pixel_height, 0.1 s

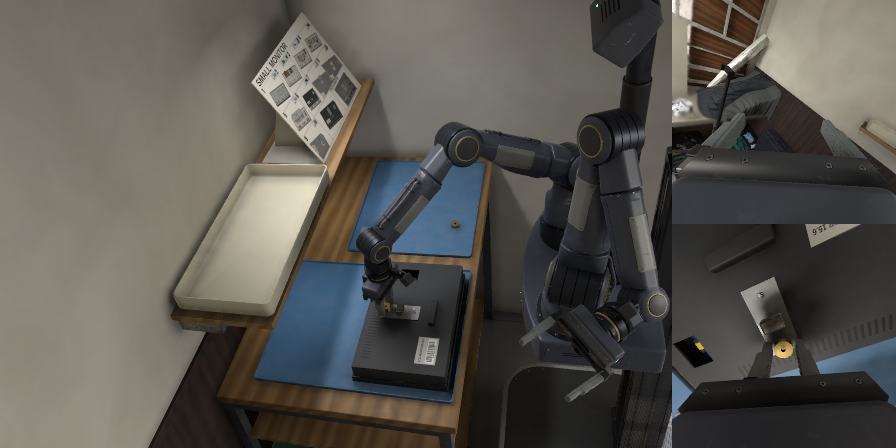R -95 1288 1150, 0 100 0, -53 0 -85, 32. L 206 998 705, -87 8 -48, -47 -35 81, 110. Base. Camera 1370, -11 65 76, 98 17 0

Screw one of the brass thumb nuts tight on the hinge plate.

R385305082500445500500 L548366372500500500500 B500500500
